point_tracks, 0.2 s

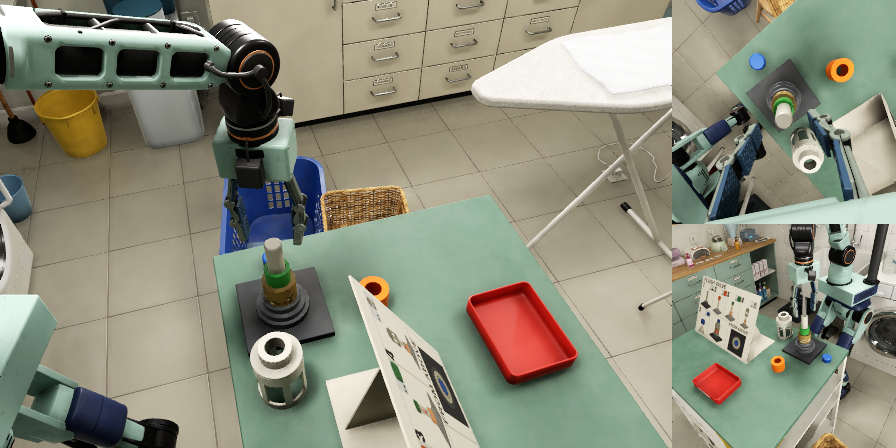R -98 7 798, 3 69 73, 99 6 -9, 70. Camera 1652, -2 -69 -73
0: (258.9, 166.7, 0.711)
1: (239.8, 226.0, 0.803)
2: (299.0, 229.8, 0.794)

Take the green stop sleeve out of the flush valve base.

0: (261.9, 182.7, 0.732)
1: (242.9, 238.7, 0.824)
2: (300.7, 242.5, 0.815)
